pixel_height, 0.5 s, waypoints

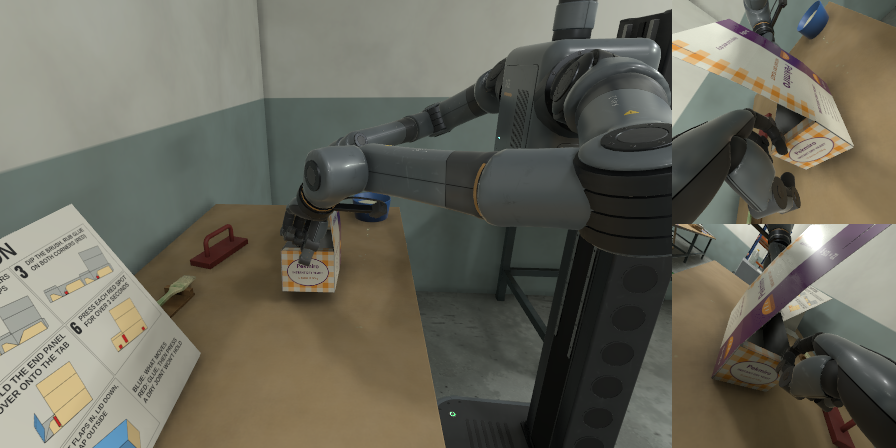R -57 366 938, -17 94 -30, -45 -35 -82, 0, tips 35 77 95, 29 101 123, 6 41 65, -13 37 59. L -70 321 660, -30 95 0, 21 7 -98, 13, tips 19 -25 110, 26 -65 109, 6 -44 75, -13 -41 67. Base. Camera 440, 0 37 93, 100 1 0

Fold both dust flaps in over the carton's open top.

R315226066504499498500t500500500i499487503m500499500r500500500 L333259136507496504498t499498498i500500500m500500500r500500500 B500500501
